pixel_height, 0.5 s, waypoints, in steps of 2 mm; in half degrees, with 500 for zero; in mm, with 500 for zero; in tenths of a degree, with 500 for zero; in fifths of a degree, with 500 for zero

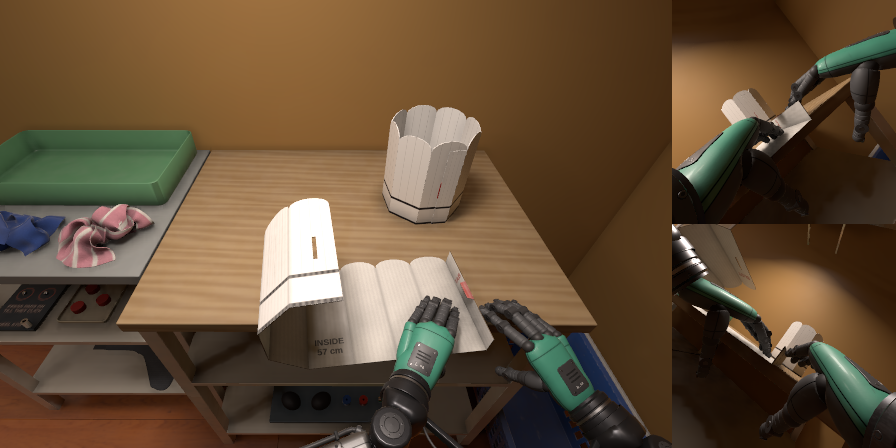R 274 534 287, -39 59 71, -29 -81 52, 96, tips 15 -12 123, 21 109 123, 4 106 126, -13 107 122, -28 105 102. L 184 546 298, 35 73 59, -37 68 -63, 96, tips 15 12 123, 21 -104 125, 4 -107 126, -13 -107 121, -28 -104 102. Base. Head 0 36. Camera 1318, 0 67 74, 100 0 0

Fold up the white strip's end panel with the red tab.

R513375373500500500500i500496501m500500500r500500500l500500500 L438336403498499502499t499500500i499504501m500501500r500500500 B500500500 E500499
